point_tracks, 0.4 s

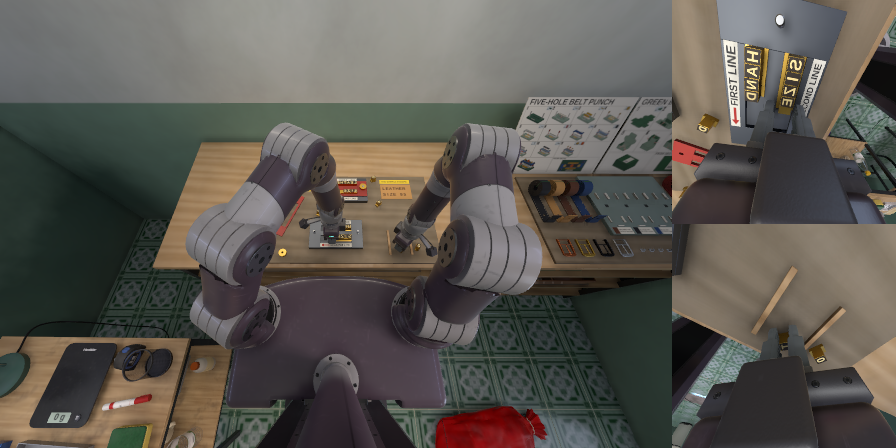R 236 80 817, 0 47 88, 70 -63 33, 15. L -14 47 825, 0 47 88, 0 88 -47, 28. Base. Head 0 62. Camera 794, 0 -47 -88
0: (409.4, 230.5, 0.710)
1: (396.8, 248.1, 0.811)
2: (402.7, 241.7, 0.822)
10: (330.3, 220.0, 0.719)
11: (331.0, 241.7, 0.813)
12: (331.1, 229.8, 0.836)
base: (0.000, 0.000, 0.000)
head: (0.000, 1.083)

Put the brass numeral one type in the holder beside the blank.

0: (411.9, 226.9, 0.688)
1: (399.2, 244.9, 0.789)
2: (404.2, 239.4, 0.799)
10: (329.6, 217.2, 0.702)
11: (330.3, 239.7, 0.797)
12: (330.4, 227.6, 0.819)
head: (0.001, 1.080)
